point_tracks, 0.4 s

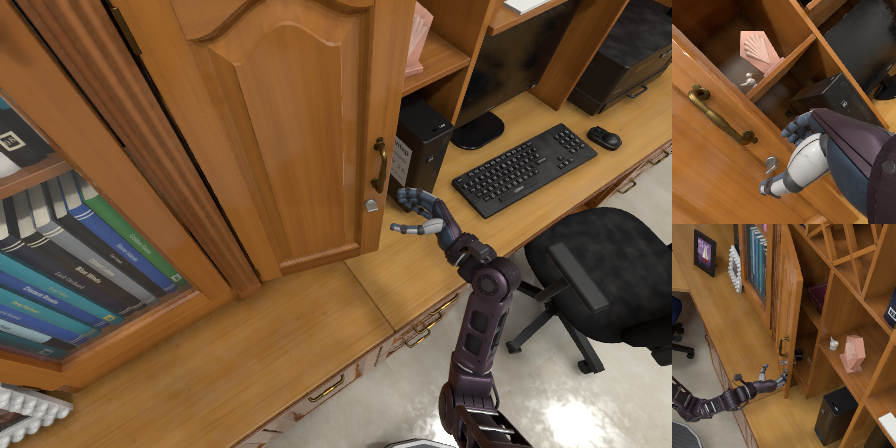R 119 -27 667, -96 -17 20, 25 -85 47, 62, tips 12 2 105, 18 76 105, 3 77 105, -10 77 102, -23 78 90. Camera 873, -3 -52 -86
0: (466.0, 219.4, 0.642)
1: (395.3, 227.6, 0.647)
2: (402.5, 190.9, 0.686)
3: (0.012, 0.002, 0.105)
4: (0.018, 0.076, 0.105)
5: (0.003, 0.077, 0.105)
6: (-0.010, 0.077, 0.102)
7: (-0.023, 0.078, 0.090)

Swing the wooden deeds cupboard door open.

0: (458.7, 226.0, 0.720)
1: (399.6, 249.7, 0.734)
2: (398.1, 215.7, 0.776)
4: (0.017, 0.076, 0.105)
5: (0.004, 0.076, 0.106)
7: (-0.023, 0.079, 0.091)
